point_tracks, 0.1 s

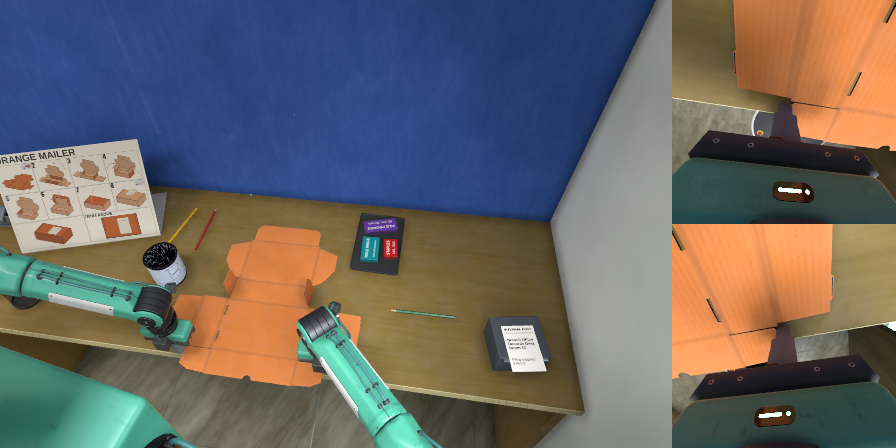R -24 353 1126, 7 65 76, 98 8 -15, 0. L -401 318 1176, 3 65 76, 98 11 -13, 0. Base. Camera 1094, -4 -65 -76
0: (320.9, 345.2, 1.035)
1: (321.3, 366.7, 1.128)
2: (329.3, 367.7, 1.124)
10: (163.9, 324.4, 1.085)
11: (182.0, 347.7, 1.174)
12: (174.6, 346.5, 1.177)
base: (0.000, 0.000, 0.000)

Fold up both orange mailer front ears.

0: (318.2, 345.4, 1.037)
1: (318.1, 366.6, 1.130)
2: (326.3, 367.7, 1.127)
10: (164.6, 324.5, 1.085)
11: (182.8, 347.8, 1.174)
12: (175.5, 346.7, 1.177)
base: (0.000, 0.000, 0.001)
